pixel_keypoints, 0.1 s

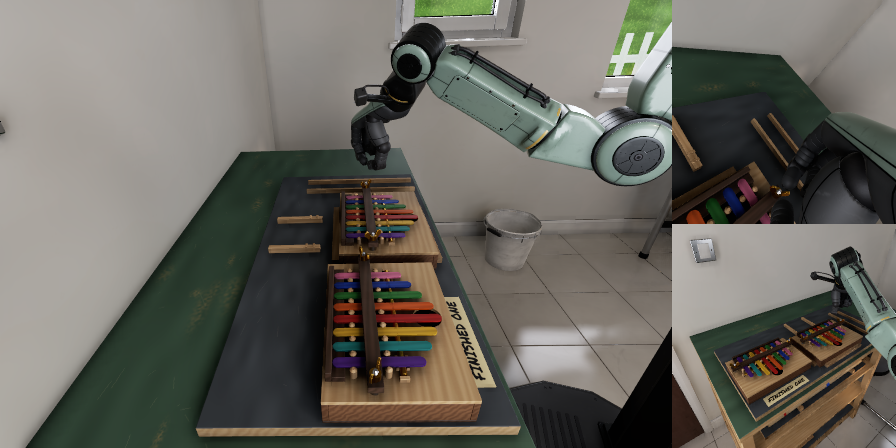R 72 -123 778, 3 86 50, -39 -45 80, 4, tips 22 39 129, 24 73 131, 8 52 88, -13 49 79. Camera 434, -3 -86 -50

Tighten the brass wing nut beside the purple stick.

R533330474537420475527414478t500500501i500500500m500500501r500500501
